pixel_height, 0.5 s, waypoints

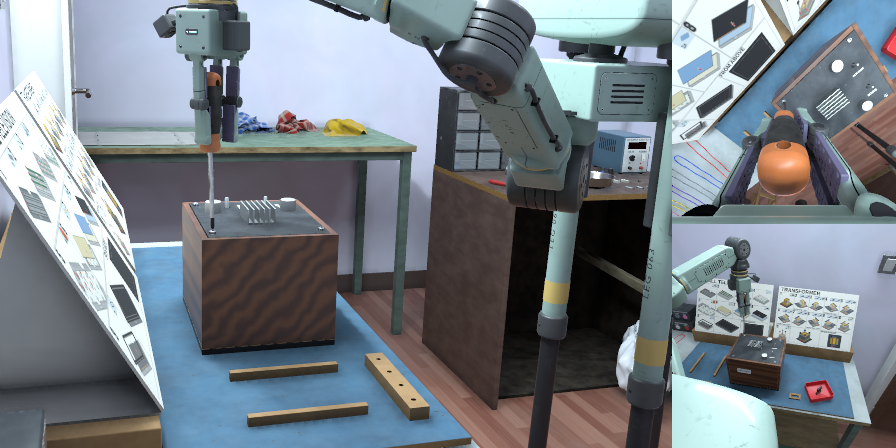R -154 131 1038, 0 100 0, 46 0 89, 29. Base. Camera 441, 1 24 97, 100 -4 0

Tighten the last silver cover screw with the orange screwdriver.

R212127310500381500471 B500500500
